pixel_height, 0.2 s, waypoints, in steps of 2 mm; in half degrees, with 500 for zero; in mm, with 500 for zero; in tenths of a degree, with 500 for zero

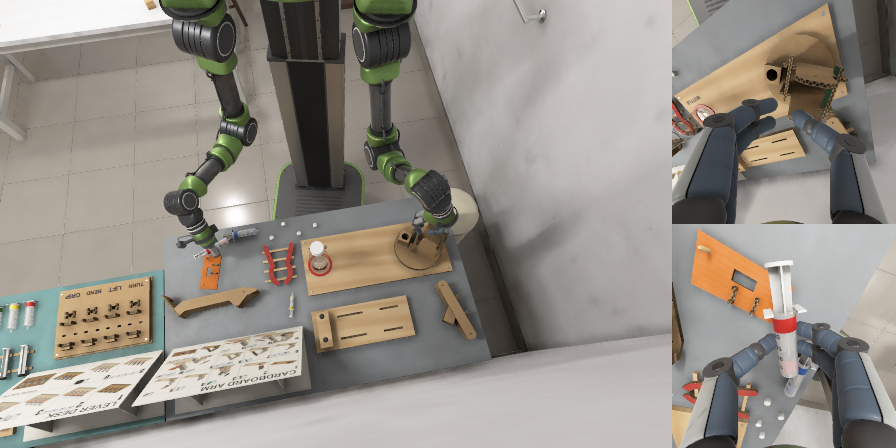R -430 1234 406, -1 100 -3, -53 2 85, 17, tips 0 -15 144, 12 19 146, -12 19 146. L 258 1086 410, -14 99 2, 93 14 -35, 16, tips 0 17 145, 12 -15 146, -12 -16 146. Base. Camera 2096, -1 93 37, 100 1 0

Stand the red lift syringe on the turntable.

R228254440485469499485t500526486i500475489m500475489 L428238509487474511501t500499500i500500500m500500500 B500500500
